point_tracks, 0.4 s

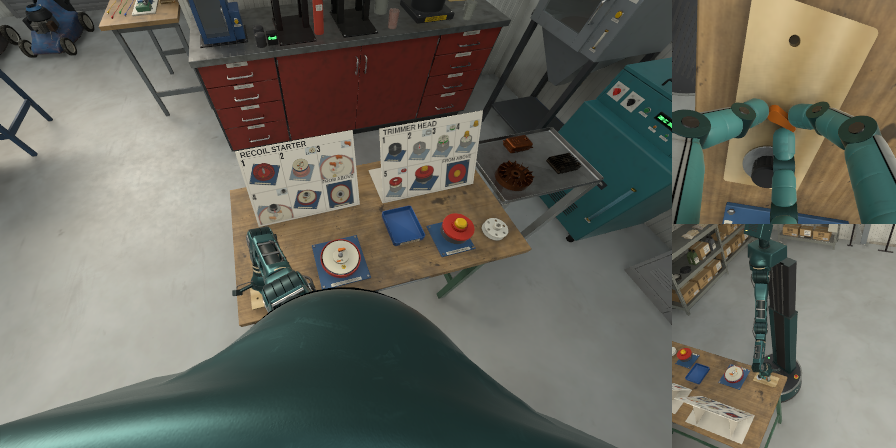R -210 223 903, 0 52 86, -1 -86 52, 16, tips 0 -23 153, 11 7 153, -12 7 153. Base. Camera 918, 0 -52 -86
0: (265.2, 276.6, 0.800)
1: (272.4, 294.2, 0.893)
2: (273.6, 283.6, 0.912)
3: (0.000, -0.023, 0.153)
4: (0.011, 0.007, 0.153)
5: (-0.012, 0.007, 0.153)
base: (0.000, 0.000, 0.000)

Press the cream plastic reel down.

0: (265.1, 276.6, 0.800)
1: (272.7, 291.8, 0.897)
2: (273.3, 286.0, 0.908)
3: (0.000, -0.013, 0.150)
4: (0.001, 0.000, 0.147)
5: (-0.002, 0.001, 0.147)
